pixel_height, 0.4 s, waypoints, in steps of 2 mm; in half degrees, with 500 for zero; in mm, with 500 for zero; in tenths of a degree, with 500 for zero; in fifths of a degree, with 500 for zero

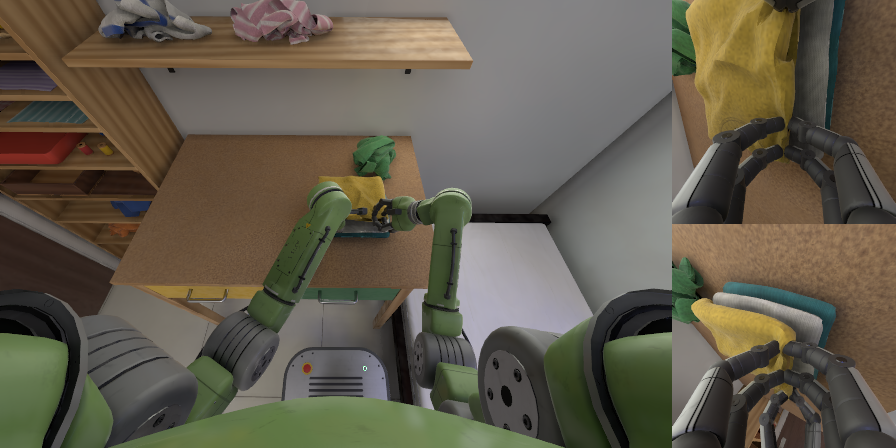R 134 619 423, -46 77 44, -5 48 -88, 0, tips 18 -10 144, 18 6 142, -18 5 142, -18 -5 142. L -5 626 428, 4 88 48, -1 48 -88, 0, tips 19 9 145, 18 -6 142, -18 -7 144, -18 8 144. Base. Head 0 57. Camera 1500, 0 84 54, 100 0 0

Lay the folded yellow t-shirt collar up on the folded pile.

R378216440500500500500t500520489i500476486m500475485r500524485 L334215438500500500500t500480489i500526484m500529482r500471482 B500500500
